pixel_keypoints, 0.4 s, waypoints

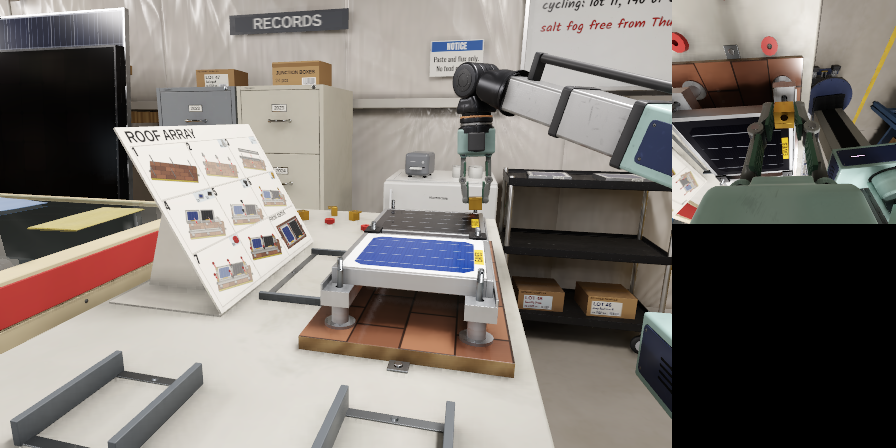R 287 -59 962, 4 99 16, 96 1 -27, 25. Base. Camera 1157, 0 -98 -22

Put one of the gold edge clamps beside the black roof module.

R639374498629461499647462502 B500500500
